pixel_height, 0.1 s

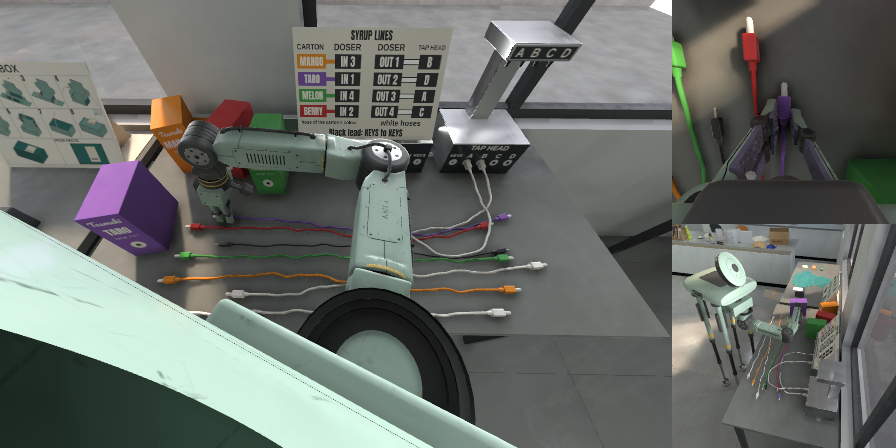R -318 527 378, -21 98 1, 3 -1 100, 15. Base. Head 24 57. Camera 550, 0 84 55, 100 0 0

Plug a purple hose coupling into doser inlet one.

R225212030500500500494 B500500500 E501499
